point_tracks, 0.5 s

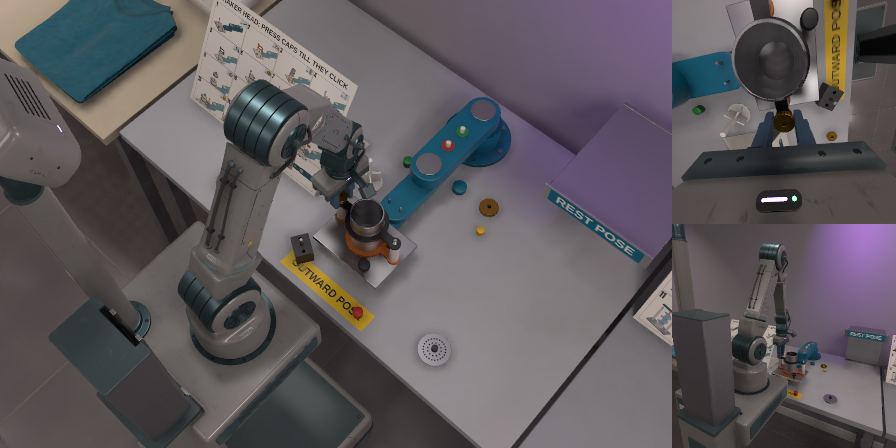R 12 -55 1616, 2 46 89, -75 59 -29, 27. Base. Camera 1555, -3 -46 -89
0: (339.7, 165.8, 1.510)
1: (349.0, 189.8, 1.623)
2: (332.0, 202.9, 1.610)
base: (0.000, 0.000, 0.000)

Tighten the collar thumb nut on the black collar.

0: (339.2, 164.8, 1.511)
1: (345.2, 196.0, 1.616)
2: (335.8, 194.5, 1.619)
